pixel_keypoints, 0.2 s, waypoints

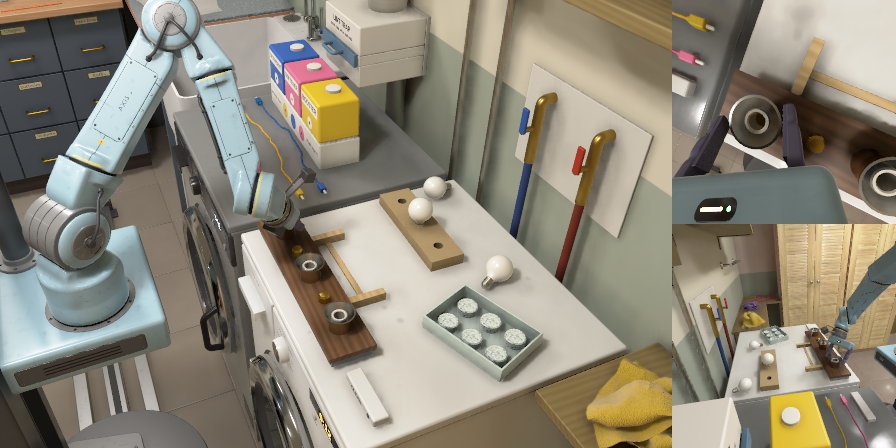R -81 2 1327, 35 29 89, 83 34 -44, 65. Base. Camera 883, 0 -79 -61

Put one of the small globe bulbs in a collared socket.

R433468491443485492476505492 B500501500
